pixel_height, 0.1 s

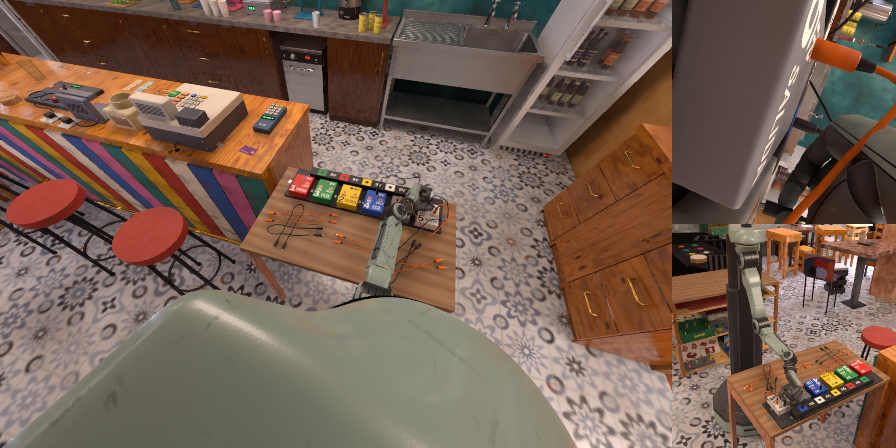R 411 746 607, 94 34 6, -6 0 100, 0, tips 20 44 128, 24 67 132, 8 54 76, -13 51 68. Base. Head 38 57. Camera 817, 0 83 55, 100 0 0

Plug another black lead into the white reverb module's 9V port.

R430203056499500501500t506525484i506475481m500500500r500500500 B500500500 E499500
